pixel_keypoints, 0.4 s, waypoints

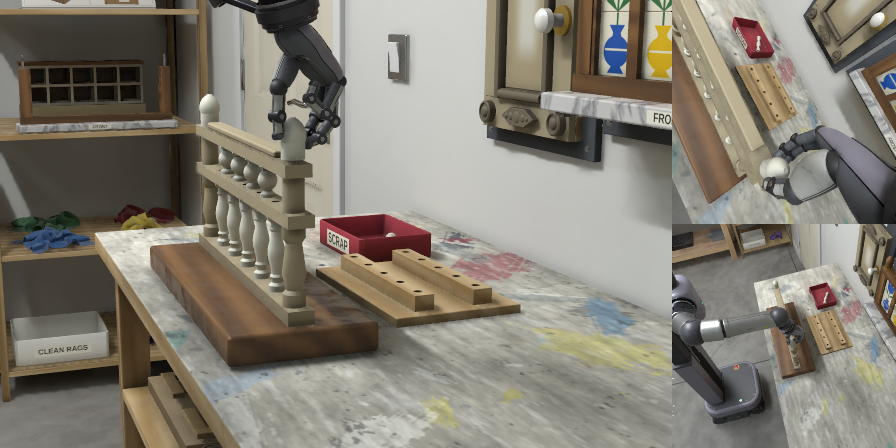R -45 -95 1104, -26 97 2, 78 20 60, 22, tips 12 21 105, 20 55 104, 5 56 105, -8 36 47. Base. Camera 364, 0 -98 -20

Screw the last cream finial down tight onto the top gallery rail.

R486202462446358514466372482t502518495i499495498m500490497r500500500 B500500500
